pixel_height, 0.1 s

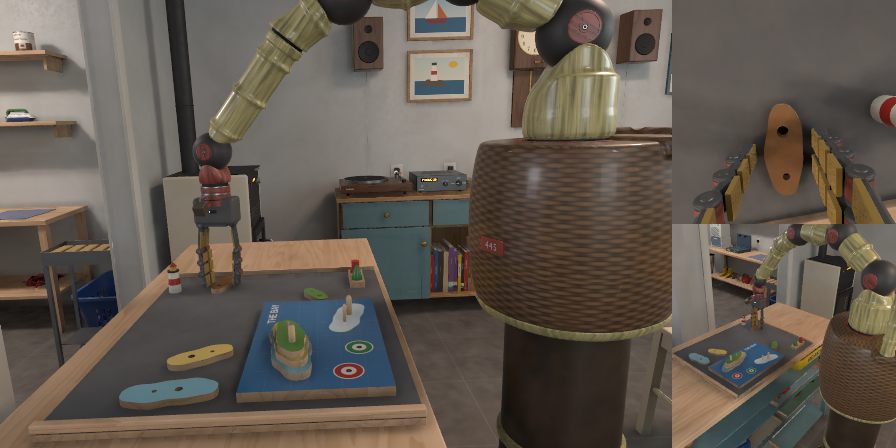R -266 333 1025, 0 100 -3, -99 1 13, 53. Base. Camera 368, -1 21 98, 100 3 0

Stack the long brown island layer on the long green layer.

R221276033500500501500 B500500500
